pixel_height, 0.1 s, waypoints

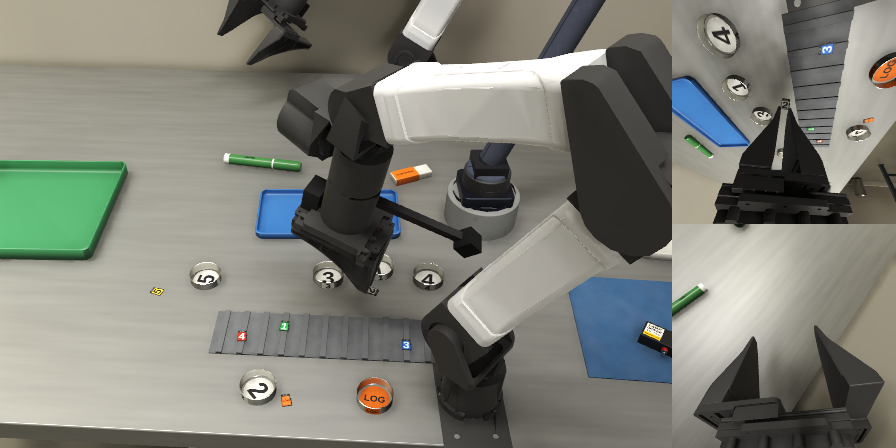R -162 496 1033, -60 77 -20, -66 -34 67, 75. L 35 563 551, -17 98 14, -44 5 -90, 10. Camera 617, 0 65 76, 100 0 0

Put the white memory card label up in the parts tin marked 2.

R237043120 L322313054501478508497
